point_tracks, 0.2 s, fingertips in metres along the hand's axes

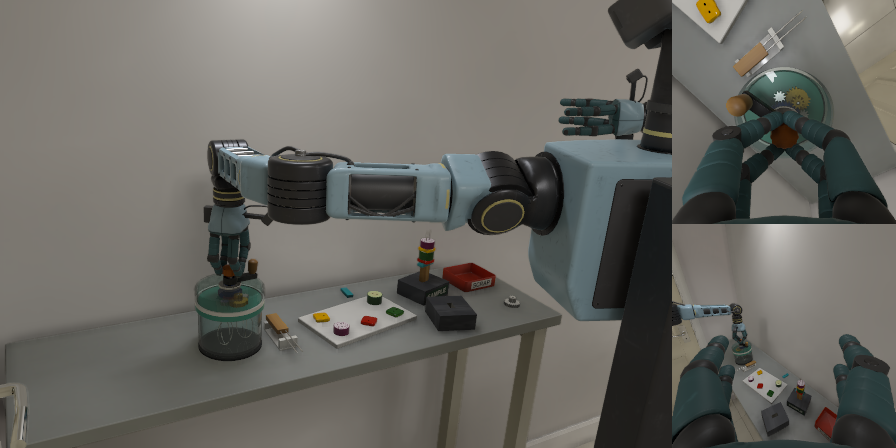R 464 -215 1217, -96 -6 27, 28 -32 91, 112, tips 19 -66 131, 19 66 131, -19 66 131, -19 -66 131. L -207 87 1191, -5 95 32, -18 31 -93, 0, tips 19 6 130, 19 -8 129, -19 -6 130, -19 9 130. Base. Camera 648, 5 -94 -33
0: (633.0, 116.3, 1.185)
1: (569.8, 121.0, 1.158)
2: (565.2, 110.2, 1.277)
3 thumb: (0.019, -0.066, 0.131)
4 index: (0.019, 0.066, 0.131)
5 middle: (-0.019, 0.066, 0.131)
6 ring: (-0.019, -0.066, 0.131)
10: (228.3, 208.8, 1.153)
11: (227.1, 269.3, 1.182)
12: (230.6, 265.4, 1.201)
13 thumb: (0.019, 0.006, 0.130)
14 index: (0.019, -0.008, 0.129)
15 middle: (-0.019, -0.006, 0.130)
16 ring: (-0.019, 0.009, 0.130)
base: (0.000, 0.000, 0.000)

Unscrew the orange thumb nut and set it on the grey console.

0: (633.1, 116.4, 1.185)
1: (569.9, 121.0, 1.158)
2: (565.3, 110.2, 1.277)
10: (228.4, 207.3, 1.152)
11: (227.6, 268.0, 1.181)
12: (230.5, 264.1, 1.200)
13 thumb: (0.019, 0.000, 0.128)
14 index: (0.019, 0.002, 0.125)
15 middle: (-0.019, 0.004, 0.125)
16 ring: (-0.019, -0.002, 0.125)
